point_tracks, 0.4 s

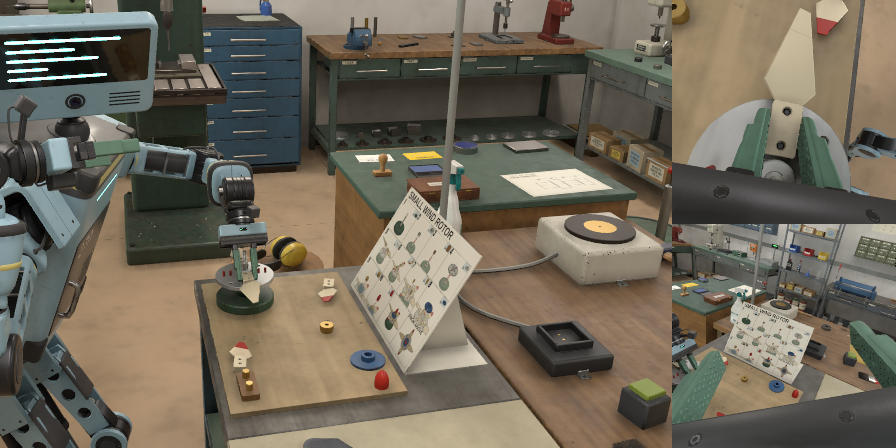R -348 -112 1248, 78 -16 61, 60 -11 -79, 110. L -209 121 1853, 14 96 -23, -97 8 -25, 25. Base. Camera 933, 3 -92 -38
0: (39.1, 160.4, 1.175)
1: (100.5, 159.2, 1.299)
2: (131.5, 144.5, 1.196)
10: (240.7, 225.2, 1.880)
11: (236.7, 275.3, 1.847)
12: (255.7, 273.5, 1.858)
base: (0.000, 0.000, 0.000)

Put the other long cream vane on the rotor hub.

0: (39.0, 160.4, 1.175)
1: (100.4, 159.3, 1.299)
2: (131.4, 144.5, 1.196)
10: (240.7, 225.1, 1.880)
11: (234.2, 275.5, 1.846)
12: (258.2, 273.2, 1.860)
